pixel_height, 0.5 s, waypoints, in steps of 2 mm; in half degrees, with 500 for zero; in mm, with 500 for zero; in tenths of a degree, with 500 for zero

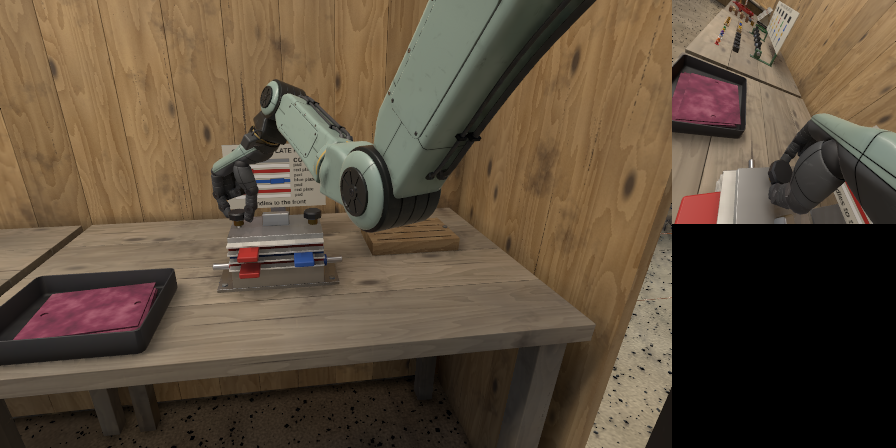R -216 277 761, 0 100 0, -89 0 45, 21, tips 18 28 149, 20 83 150, 8 54 76, -13 52 68. Base. Camera 1261, 0 37 93, 100 0 0

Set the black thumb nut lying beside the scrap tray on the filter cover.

R237213491501568499485t505524494i503477494m500500500r500500500 B500500500
